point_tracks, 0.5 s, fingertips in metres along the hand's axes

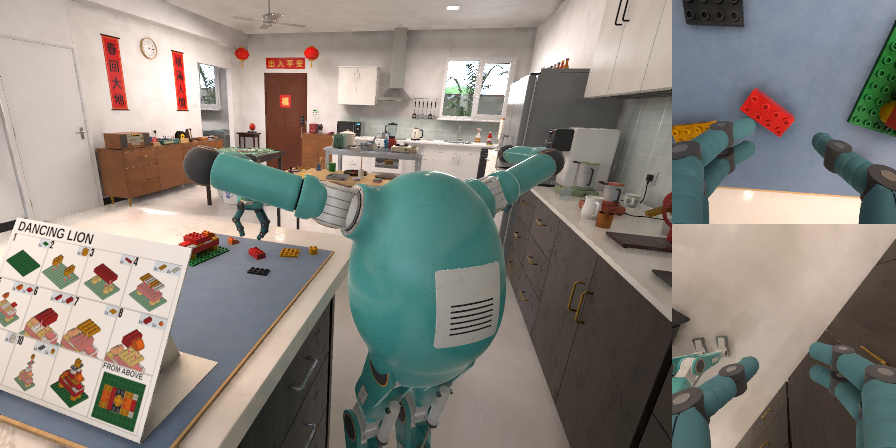R 704 -67 1520, -2 95 30, 95 -8 32, 45, tips 0 -32 146, 12 30 146, -12 31 147. L -291 32 1204, -4 95 31, -97 -11 22, 51, tips 0 34 146, 12 -34 147, -12 -34 147. Base. Camera 502, 4 -95 -31
0: (502.0, 180.1, 1.484)
1: (491.3, 207.9, 1.510)
2: (503.3, 207.0, 1.531)
3 thumb: (0.000, -0.032, 0.146)
4 index: (0.012, 0.030, 0.146)
5 middle: (-0.012, 0.031, 0.147)
10: (249.2, 198.5, 1.167)
11: (241.0, 231.2, 1.212)
12: (259.9, 233.7, 1.196)
13 thumb: (0.000, 0.034, 0.146)
14 index: (0.012, -0.034, 0.147)
15 middle: (-0.012, -0.034, 0.147)
base: (0.000, 0.000, 0.000)

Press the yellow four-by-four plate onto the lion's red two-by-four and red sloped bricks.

0: (501.9, 180.2, 1.485)
1: (491.3, 208.0, 1.510)
2: (503.3, 207.1, 1.531)
3 thumb: (0.000, -0.031, 0.146)
10: (281.8, 204.1, 1.189)
11: (271.9, 236.6, 1.228)
12: (292.6, 238.0, 1.222)
13 thumb: (0.000, 0.036, 0.146)
14 index: (0.012, -0.035, 0.147)
15 middle: (-0.012, -0.035, 0.147)
